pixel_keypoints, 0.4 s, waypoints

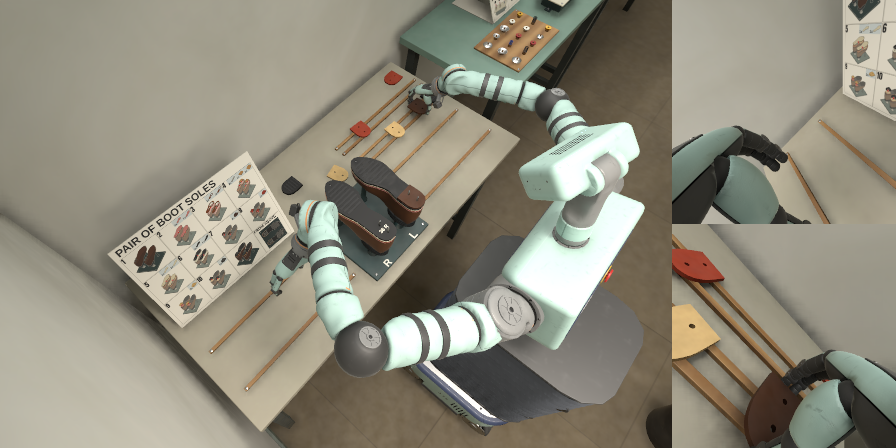R 293 -415 1490, 1 47 88, -73 -60 33, 62, tips 13 3 105, 18 77 106, 4 77 105. L -112 126 1004, -1 45 89, 67 -66 35, 67, tips 13 0 105, 17 -79 105, 4 -79 106. Base. Camera 1158, -1 -47 -88

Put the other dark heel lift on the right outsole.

R582304399581356405569335408t500510500i500494500m500496500 L447549500464561499440596501t501500500i500500500m500500500 B500500500
